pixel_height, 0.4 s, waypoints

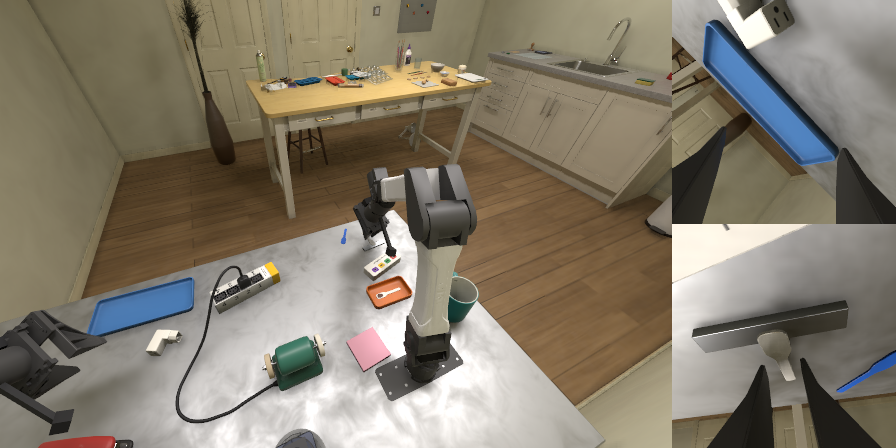R 110 633 637, -23 88 42, -88 0 -48, 23. L -489 547 216, 3 69 72, -68 54 -50, 75. Camera 652, 0 67 74, 100 0 0

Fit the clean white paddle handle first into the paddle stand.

R368236015501500500500
